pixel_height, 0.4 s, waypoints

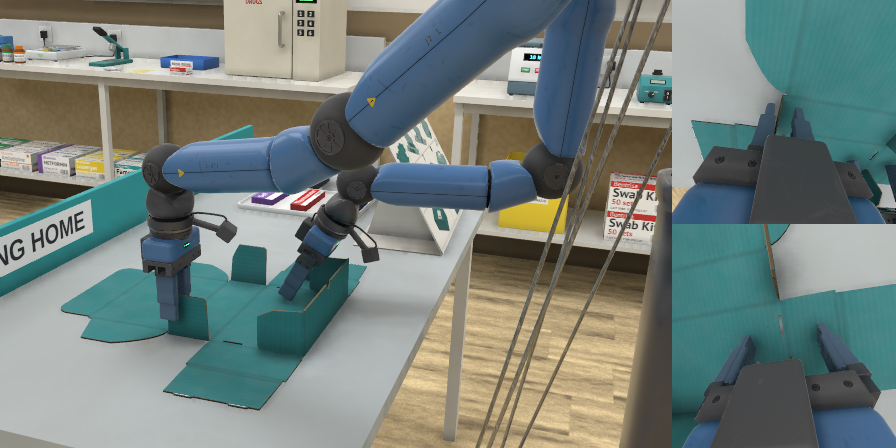R -57 526 1274, -46 88 14, 29 0 96, 90. L -240 499 1089, 0 100 0, 30 0 95, 26. Base. Camera 546, 1 31 95, 100 -2 0

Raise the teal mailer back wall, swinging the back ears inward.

R297289002499502498501 L173308042500500500500
